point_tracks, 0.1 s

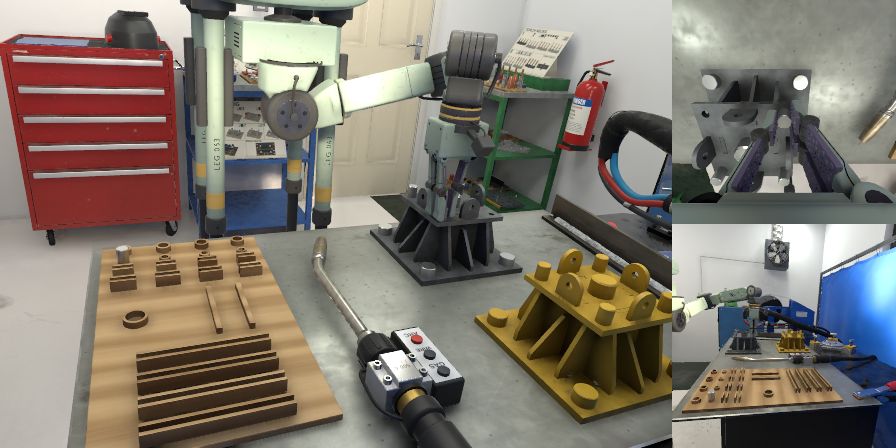R 183 -30 852, -8 91 41, -93 8 -35, 16. Base. Camera 432, 8 -91 -40
0: (454.6, 136.3, 0.803)
1: (451.1, 204.7, 0.858)
2: (433.2, 206.1, 0.846)
base: (0.000, 0.000, 0.000)

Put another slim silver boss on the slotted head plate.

0: (454.5, 136.9, 0.803)
1: (454.3, 205.0, 0.861)
2: (429.7, 206.9, 0.844)
